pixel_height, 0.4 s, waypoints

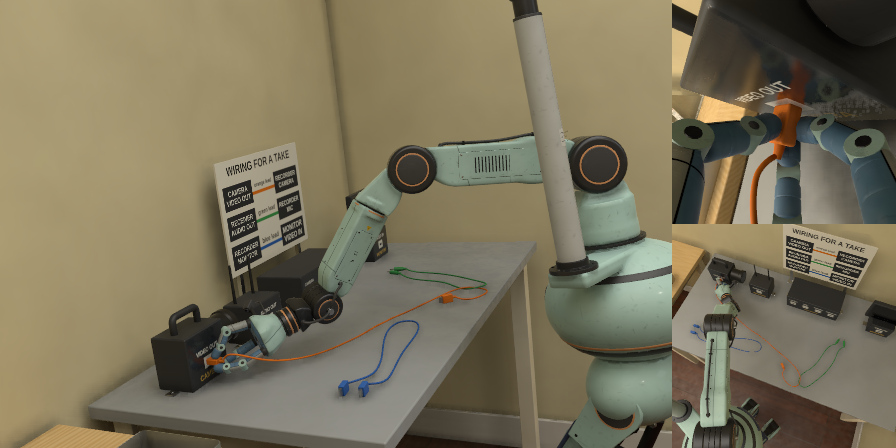R -315 541 1409, -90 28 -34, 25 96 11, 9, tips 0 -10 142, 6 11 147, -10 10 149. Base. Camera 587, -2 20 98, 99 12 0

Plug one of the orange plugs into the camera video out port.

R217359045500500500522t500488500i512504499m492503499 B500500500
